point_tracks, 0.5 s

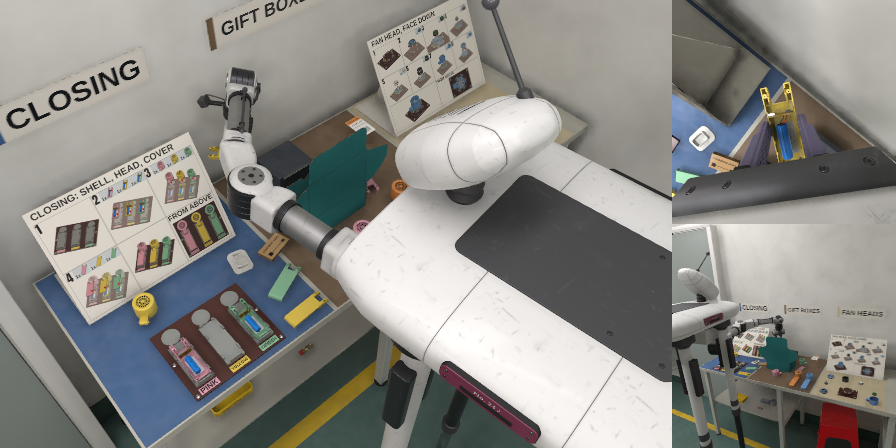R -280 -194 1641, -25 63 74, -3 -77 64, 37. Base. Camera 1283, 1 -65 -76
0: (234.7, 114.9, 1.552)
1: (228.0, 156.8, 1.622)
2: (229.7, 141.9, 1.659)
base: (0.000, 0.000, 0.000)

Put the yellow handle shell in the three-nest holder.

0: (226.5, 97.3, 1.411)
1: (218.4, 140.4, 1.490)
2: (222.6, 126.8, 1.519)
